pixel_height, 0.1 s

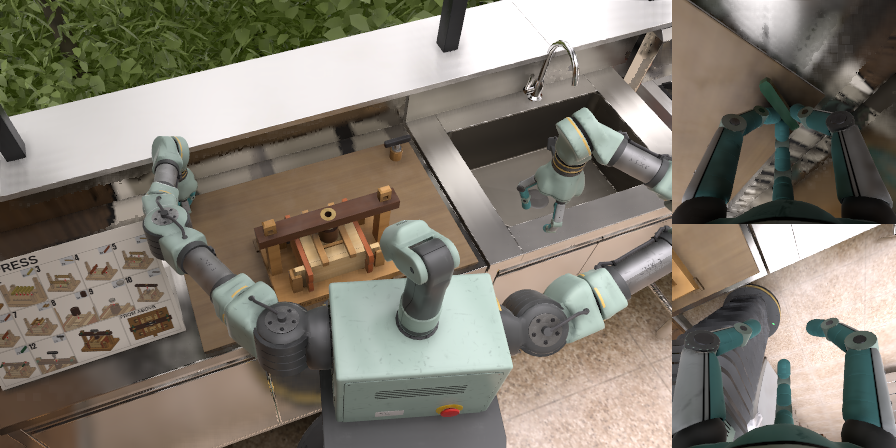R 445 1044 760, 0 100 0, 86 0 -51, 59, tips 0 -38 146, 32 18 146, -33 19 146. L -408 1323 985, -8 99 9, -99 -9 10, 10, tips 0 16 147, 8 -7 145, -8 -7 145. Base. Camera 1352, 0 82 57, 100 0 0

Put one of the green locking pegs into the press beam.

R544211308500500500499t500501500i499499500m500500500 L183204029500500500490t500493497i495505497m504505497 B500500500
